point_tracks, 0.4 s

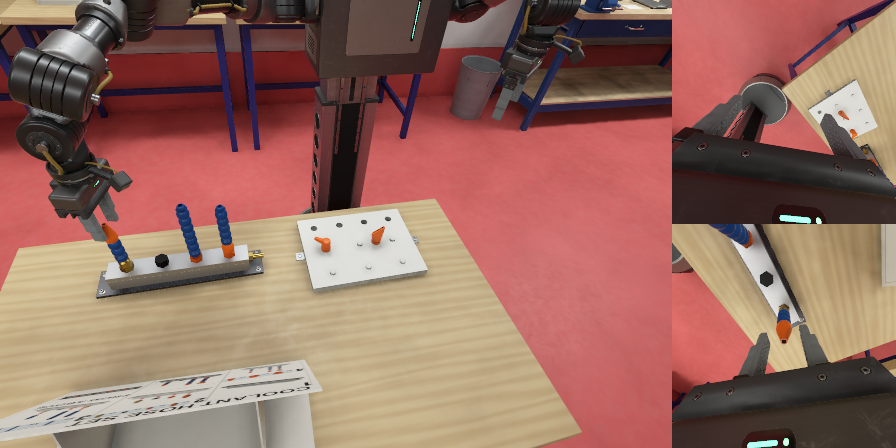R -444 3 704, -8 69 72, -1 72 -69, 42. L 398 -278 853, -8 69 72, -60 54 -59, 110. Base. Camera 729, 8 -69 -72
0: (77.6, 175.4, 0.618)
1: (111.1, 213.0, 0.725)
2: (96.5, 236.4, 0.682)
10: (529.5, 50.4, 0.767)
11: (496.3, 113.8, 0.815)
12: (514.6, 94.1, 0.891)
base: (0.000, 0.000, 0.000)

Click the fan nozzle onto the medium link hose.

0: (92.1, 137.8, 0.578)
1: (124.6, 183.3, 0.686)
2: (112.0, 206.3, 0.643)
10: (529.7, 50.4, 0.767)
11: (496.4, 113.7, 0.815)
12: (514.7, 94.0, 0.892)
